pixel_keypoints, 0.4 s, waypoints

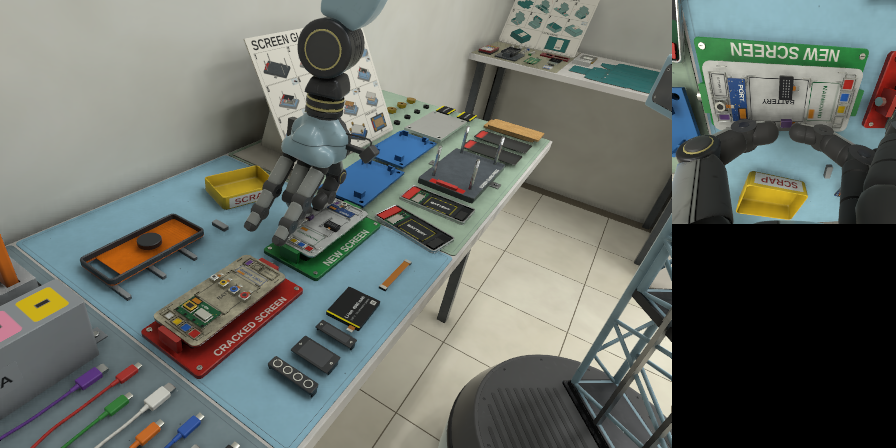R -43 -24 809, -13 85 51, -56 36 -75, 11, tips 0 -18 158, 30 125 157, 0 16 160, -30 122 160. Camera 1285, 10 -82 -56

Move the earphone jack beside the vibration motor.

R483389505480478504470488504t500500500i500499500m500499500r500504496
